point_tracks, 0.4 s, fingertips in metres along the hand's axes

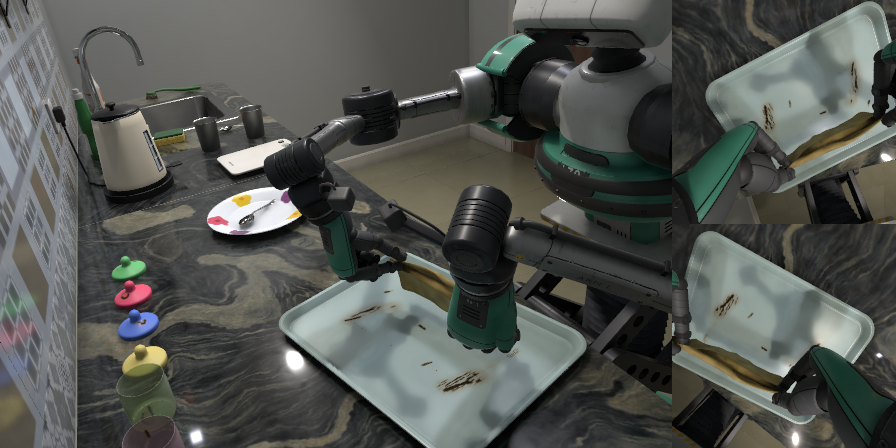R 89 58 795, 85 17 49, -28 95 15, 0, tips 16 37 126, 17 51 125, 6 44 68, -10 41 60, -22 40 54. L 197 104 673, 55 3 83, 28 -95 -15, 0, tips 15 -38 125, 16 -53 126, 6 -44 68, -10 -41 61, -21 -40 54. Camera 521, -13 -87 -47
0: (325.6, 249.9, 0.736)
1: (396.5, 255.5, 0.793)
2: (392.6, 268.0, 0.796)
3 thumb: (0.016, 0.037, 0.126)
4 index: (0.017, 0.051, 0.125)
5 middle: (0.006, 0.044, 0.068)
6 ring: (-0.010, 0.041, 0.060)
7 little: (-0.022, 0.040, 0.054)
10: (455.8, 315.8, 0.574)
11: (492.8, 297.4, 0.672)
12: (487.7, 312.0, 0.675)
13 thumb: (0.015, -0.038, 0.125)
14 index: (0.016, -0.053, 0.126)
15 middle: (0.006, -0.044, 0.068)
16 ring: (-0.010, -0.041, 0.061)
17 little: (-0.021, -0.040, 0.054)

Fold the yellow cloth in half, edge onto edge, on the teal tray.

0: (325.5, 250.0, 0.736)
1: (396.5, 255.5, 0.793)
2: (392.6, 268.0, 0.796)
3 thumb: (0.016, 0.048, 0.123)
4 index: (0.018, 0.043, 0.123)
10: (455.8, 315.9, 0.573)
11: (492.8, 297.5, 0.672)
12: (487.8, 312.0, 0.675)
13 thumb: (0.016, -0.047, 0.123)
14 index: (0.017, -0.046, 0.124)
15 middle: (0.006, -0.044, 0.067)
